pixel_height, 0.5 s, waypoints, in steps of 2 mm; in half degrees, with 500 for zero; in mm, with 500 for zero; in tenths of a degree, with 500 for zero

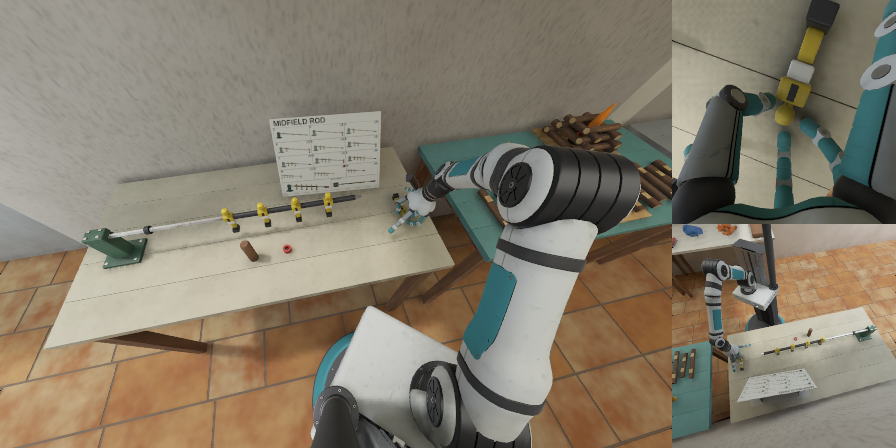R 275 721 512, -27 96 12, 87 29 -41, 41, tips 0 -28 147, 113 -37 129, 16 23 147, -17 23 146, -111 -36 131. Base. Camera 1563, 0 84 55, 100 0 0

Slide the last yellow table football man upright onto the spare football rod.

R404214421500500500474t500512500i500500500m492490500r508488500l498499498 B500500500
